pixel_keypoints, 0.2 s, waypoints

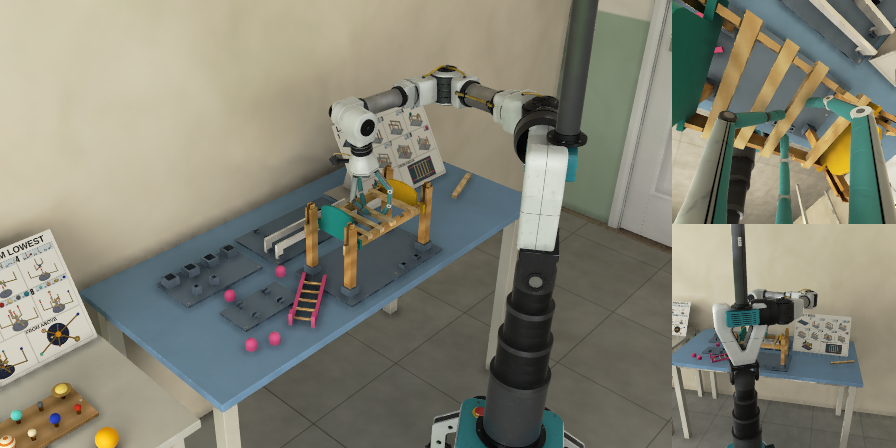R 91 -36 2228, 11 79 61, 69 -50 52, 46, tips 0 -4 196, 36 22 199, -36 22 200. Base. Camera 1296, 0 -85 -52

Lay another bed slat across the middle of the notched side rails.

R527430501525488503536476499t500510496i496491499m503491499 B500501500
